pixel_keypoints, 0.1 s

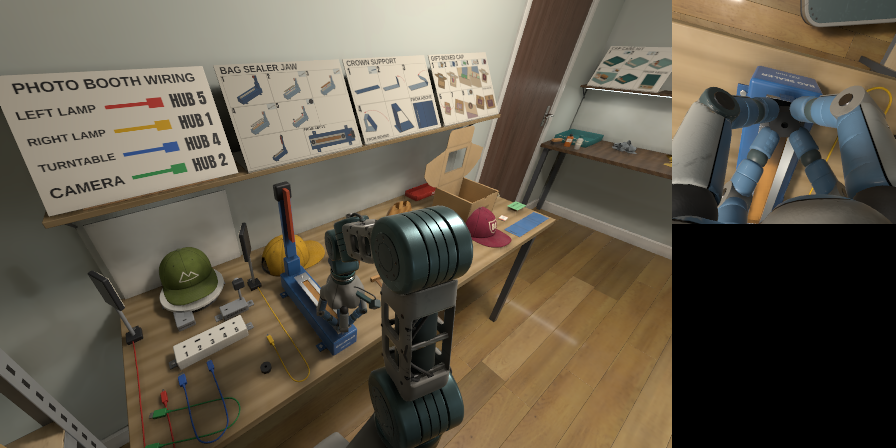R 15 260 777, -1 84 55, -100 3 -6, 21, tips 0 -20 157, 21 0 157, 0 20 157, -20 0 156. Base. Head -52 33. Camera 750, 0 -84 -55

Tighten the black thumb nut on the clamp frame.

R505594498509644491500639506t500523487i467500479m500468479r531500480 B500500500 E500501
